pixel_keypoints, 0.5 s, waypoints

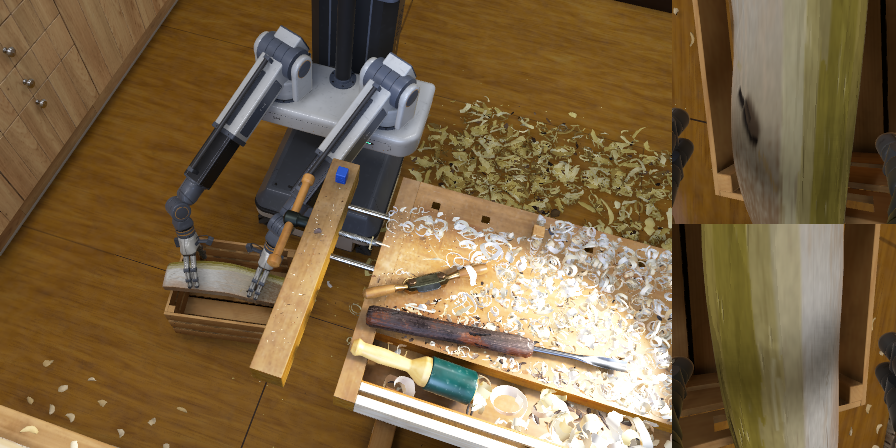R -460 152 1910, 12 81 57, -5 58 -82, 126, tips 0 -75 146, 12 74 146, -12 74 146. L -249 187 1891, -33 74 59, 23 -54 81, 126, tips 0 75 145, 12 -74 147, -12 -74 146. Camera 2008, 3 -50 -87

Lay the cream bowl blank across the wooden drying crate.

R342483452359509455346550452t500499500i500500500m500500501 L440509450438531453422571450t500499500i500500500m500500500
